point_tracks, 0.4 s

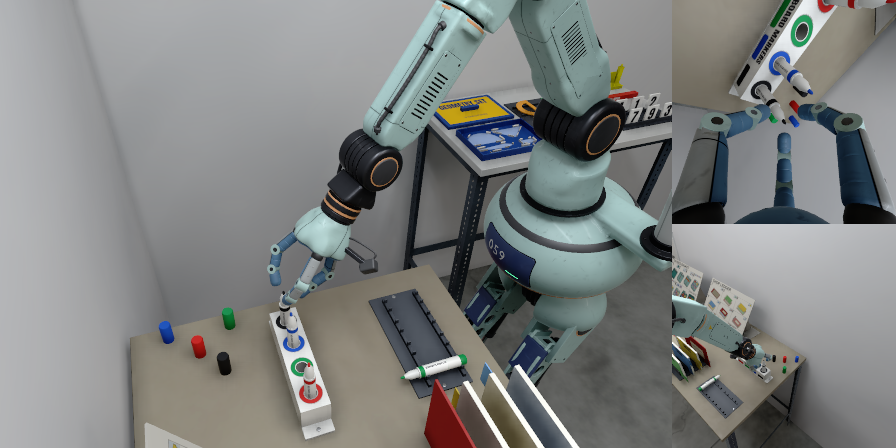R -76 106 863, -51 81 31, -72 -20 -66, 36, tips 0 -26 146, 23 13 147, -22 13 146. Base. Camera 759, 0 -77 -63
0: (325.6, 228.9, 0.826)
1: (302.1, 289.4, 0.882)
2: (275.4, 285.3, 0.844)
3: (0.000, -0.026, 0.146)
4: (0.023, 0.013, 0.147)
5: (-0.022, 0.013, 0.146)
base: (0.000, 0.000, 0.000)

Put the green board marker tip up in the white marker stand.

0: (343.7, 236.7, 0.789)
1: (337.2, 296.9, 0.860)
2: (306.3, 300.1, 0.829)
3: (0.000, -0.027, 0.146)
4: (0.024, 0.014, 0.147)
5: (-0.023, 0.014, 0.146)
